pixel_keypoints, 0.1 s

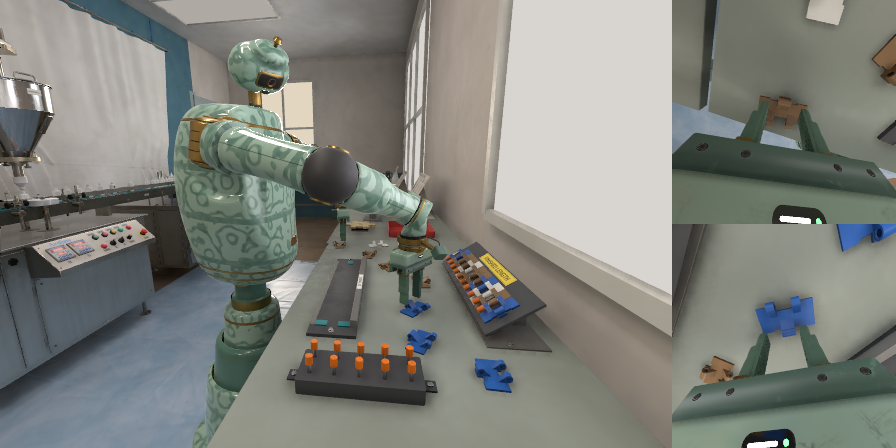R 182 175 765, 3 98 22, -74 17 -65, 42. L 29 51 1288, 1 98 22, 3 22 -98, 42. Base. Camera 365, -2 -98 -21

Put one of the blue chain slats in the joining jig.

R574535493580599493565611494 L506474500506520500506514500 B500500500
